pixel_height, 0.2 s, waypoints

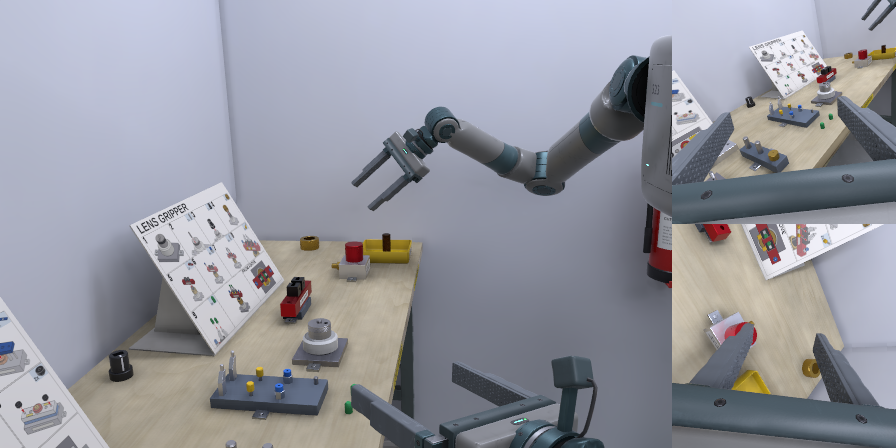R 60 333 1538, -74 66 12, -44 -62 65, 74. L 71 352 609, -51 7 86, 86 11 50, 128. Base. Camera 551, -1 26 97, 100 5 0

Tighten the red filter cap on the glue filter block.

done
